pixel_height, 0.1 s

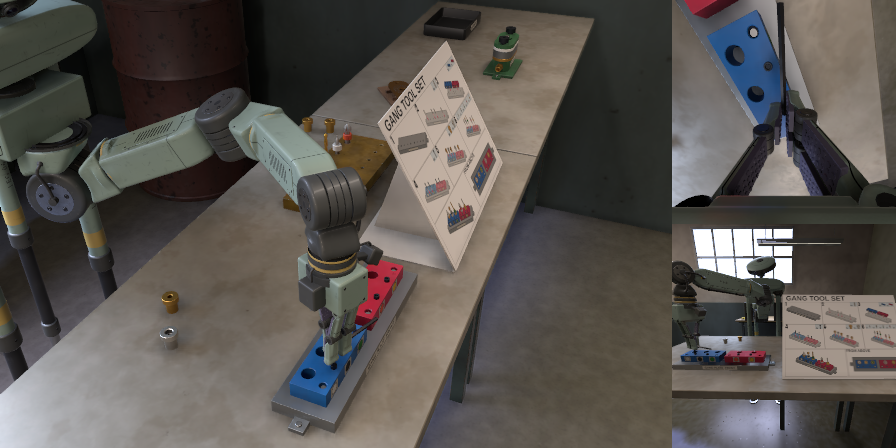R -11 676 685, 0 100 -1, 68 -1 -74, 3. Base. Camera 767, -1 56 83, 100 1 0

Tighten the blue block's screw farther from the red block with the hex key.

R334347088500563500497 B500500500
